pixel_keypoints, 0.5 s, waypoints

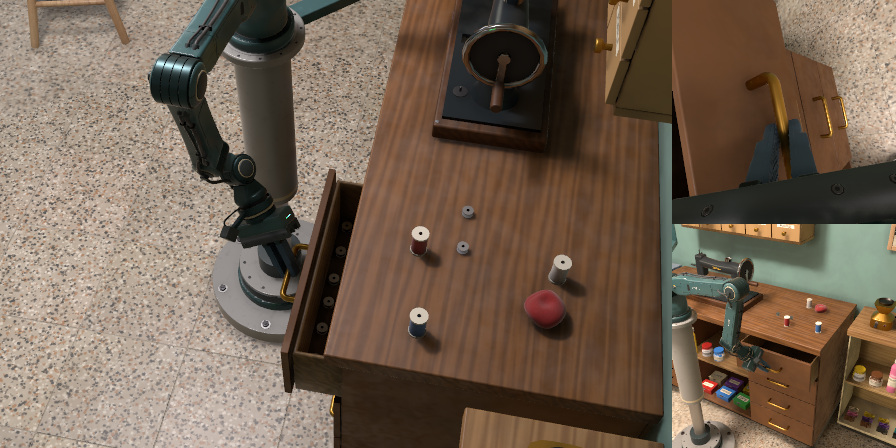R -89 88 1685, 41 86 31, -82 20 54, 12. Camera 2087, 0 -59 -81

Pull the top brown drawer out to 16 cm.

R398479501426559507418561502
